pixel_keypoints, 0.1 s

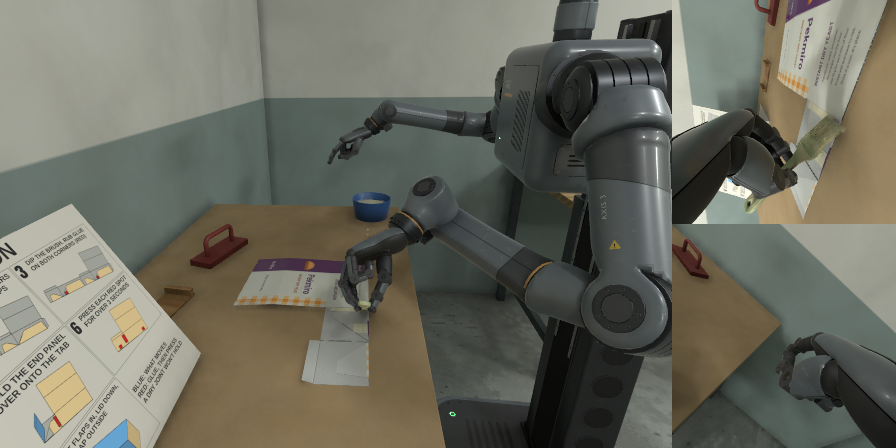R 40 -211 1382, -17 92 36, -99 -15 -8, 0, tips 35 77 95, 30 110 121, 6 40 65, -13 37 59. L 49 137 694, -13 94 -33, 98 6 -21, 8, tips 17 -34 124, 25 -59 124, 6 -57 124, -14 -43 56. Base. Camera 440, -1 -93 -37

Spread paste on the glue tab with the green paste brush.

R517357500513409500508407500t500500500i500500500m500500500r500500500 L518520503516617503505615501t502480493i499508497m500511494r500500500 B500500500
